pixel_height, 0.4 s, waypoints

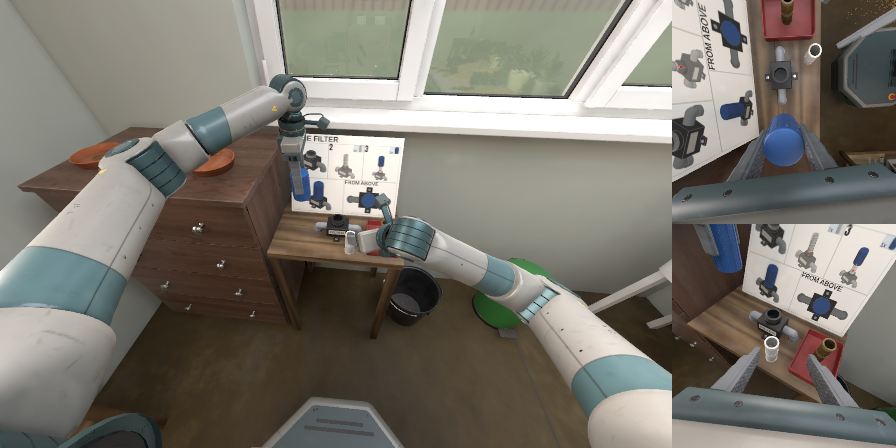R 88 499 450, -19 72 67, 96 0 27, 85. L -113 413 594, 0 100 0, -1 0 -100, 56. Camera 620, 0 71 71, 100 0 0

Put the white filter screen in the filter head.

R356238119500495500500 L300183207500500500490
